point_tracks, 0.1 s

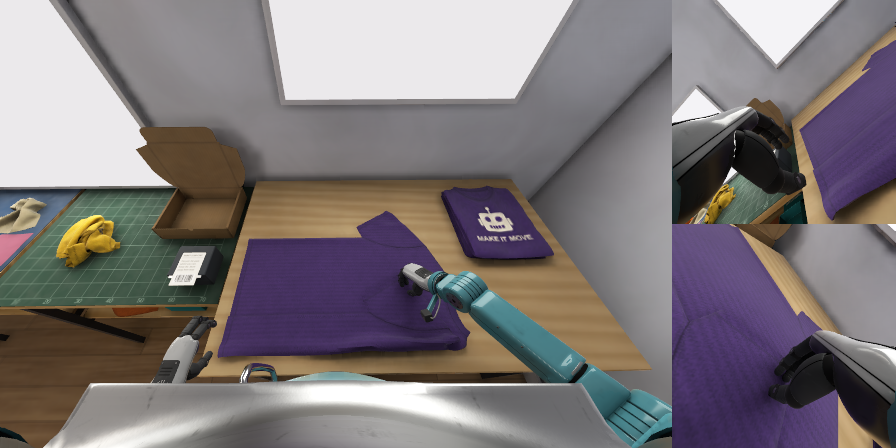R 221 197 695, 0 61 79, -43 -71 55, 15, tips 15 32 124, 21 62 126, 4 62 125. L -296 270 521, 0 14 99, 1 99 -14, 52, tips 15 -14 124, 21 -80 125, 4 -80 125. Base. Head 0 52. Camera 690, 0 -62 -79
0: (417.5, 269.0, 0.600)
1: (409.7, 291.6, 0.685)
2: (402.7, 281.6, 0.705)
3: (0.015, 0.032, 0.124)
4: (0.021, 0.062, 0.126)
5: (0.004, 0.062, 0.125)
10: (170.3, 364.3, 0.402)
11: (206.6, 355.8, 0.516)
12: (208.8, 323.1, 0.526)
13: (0.015, -0.014, 0.124)
14: (0.021, -0.080, 0.125)
15: (0.004, -0.080, 0.125)
base: (0.000, 0.000, 0.000)
head: (0.000, 0.908)

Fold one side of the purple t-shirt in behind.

0: (417.1, 268.7, 0.603)
1: (409.4, 291.2, 0.688)
2: (402.4, 281.2, 0.708)
3: (0.015, 0.031, 0.125)
5: (0.004, 0.063, 0.126)
10: (170.3, 364.3, 0.402)
11: (206.6, 355.9, 0.516)
12: (208.8, 323.0, 0.526)
